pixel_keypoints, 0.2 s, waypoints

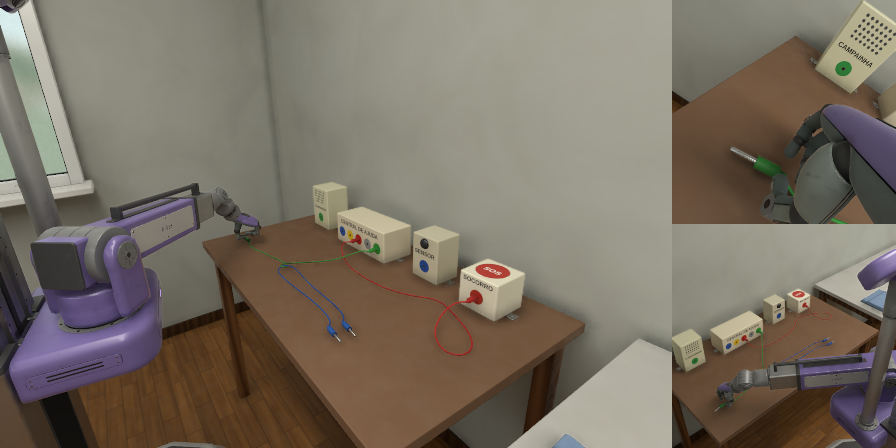R -342 57 1452, -4 88 47, 82 -24 52, 7, tips 18 29 104, 18 66 105, 7 37 86, -9 31 79, -18 32 70. Base. Camera 549, -5 -94 -34

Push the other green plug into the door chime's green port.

R410483505411525507415523503t500500500i500500500m500500500r500500499l500500500 B500500500
